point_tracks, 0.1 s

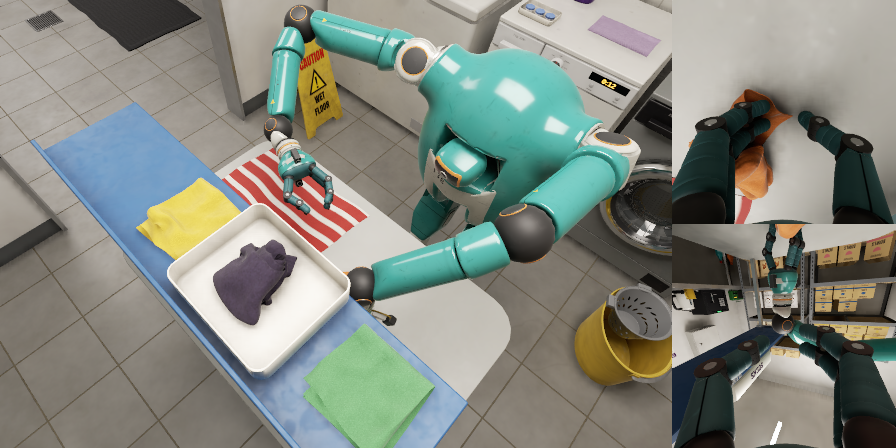R -46 -45 955, 42 81 -41, 91 -34 25, 32, tips 0 -25 145, 12 24 147, -12 25 147. L 48 240 1006, 0 52 86, -45 77 -46, 30, tips 0 25 146, 12 -23 147, -12 -23 147. Base. Camera 1809, 2 -55 -83
0: (294.6, 163.4, 1.004)
1: (304.0, 207.1, 0.948)
2: (325.2, 199.5, 0.961)
3: (0.000, -0.025, 0.145)
4: (0.012, 0.024, 0.147)
5: (-0.012, 0.025, 0.147)
10: (357.8, 306.1, 0.903)
11: (350.7, 332.9, 0.994)
12: (359.7, 314.3, 1.017)
13: (0.000, 0.025, 0.146)
14: (0.012, -0.023, 0.147)
15: (-0.012, -0.023, 0.147)
base: (0.000, 0.000, 0.000)

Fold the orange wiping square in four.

0: (294.6, 163.4, 1.004)
1: (304.0, 207.1, 0.948)
2: (325.1, 199.5, 0.961)
3: (0.000, -0.025, 0.146)
10: (357.6, 306.7, 0.905)
11: (350.5, 333.6, 0.996)
12: (359.6, 314.8, 1.020)
14: (0.012, -0.024, 0.147)
